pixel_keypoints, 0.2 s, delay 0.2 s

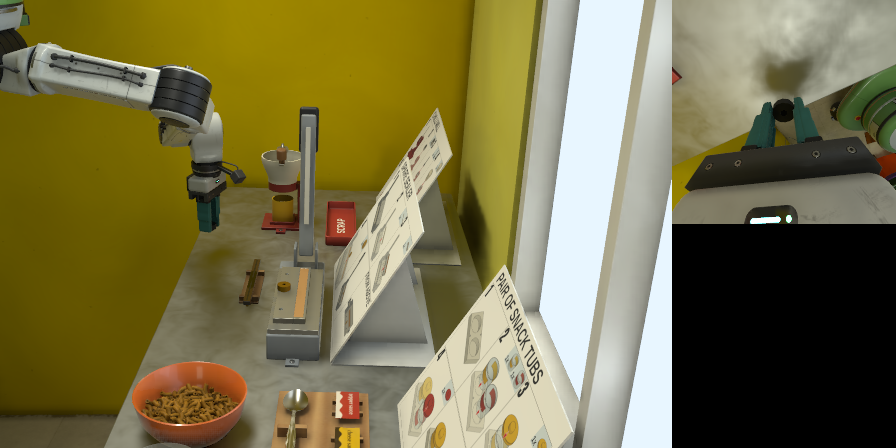R -293 -1 1905, -2 93 38, -33 35 -88, 29. Base. Camera 790, 2 -93 -38

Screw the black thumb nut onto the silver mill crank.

R383366512386436509383444514 B500500500
